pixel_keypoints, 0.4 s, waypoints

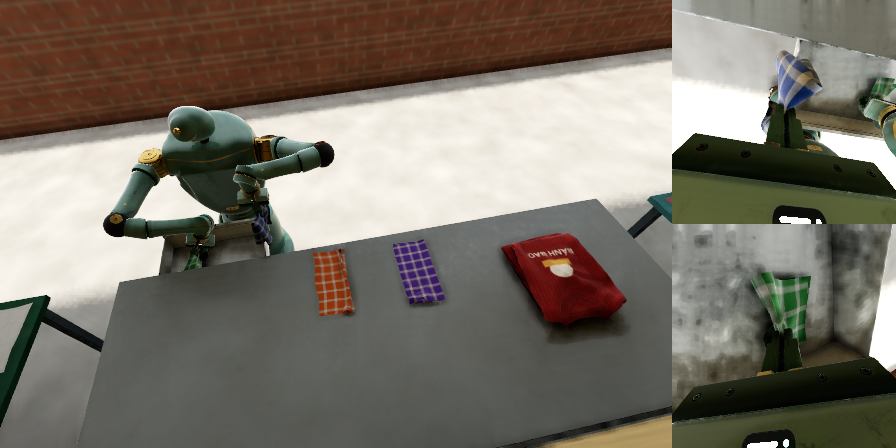R -618 132 1476, -36 62 69, -92 -11 -38, 3. L -308 -41 1320, 5 61 79, -99 14 -5, 4. Base. Camera 1955, -4 -62 -78

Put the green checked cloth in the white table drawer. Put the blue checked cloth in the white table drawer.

R378524523373547515370546518 L416453500418484500427483500 B500500500
